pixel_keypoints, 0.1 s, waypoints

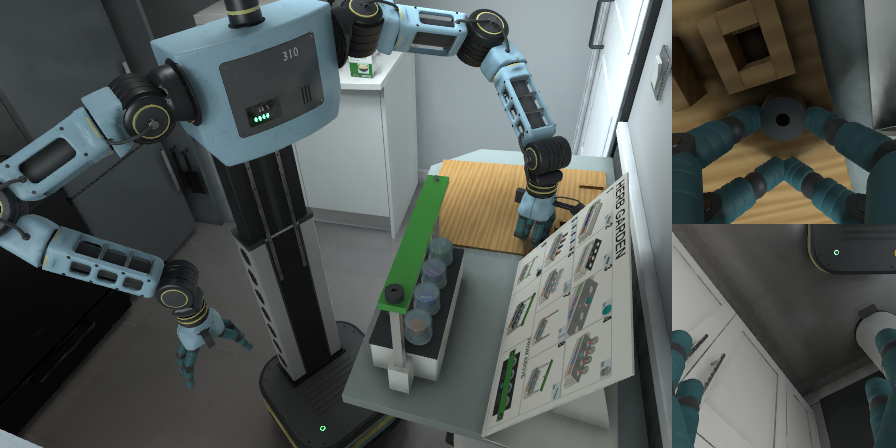R -249 276 943, 14 77 63, 80 -46 39, 112, tips 19 -66 131, 19 66 131, -19 66 131, -19 -66 131. L 449 33 1042, 14 77 62, -63 55 -54, 22, tips 19 18 130, 19 -20 131, -19 -5 126, -19 5 126. Base. Camera 761, -14 -77 -62

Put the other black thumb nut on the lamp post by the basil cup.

R361642500350725500407671500i500500500m500500500 L701457500691525504697515496t500467481i500549462m500532471r500467471 B500500500
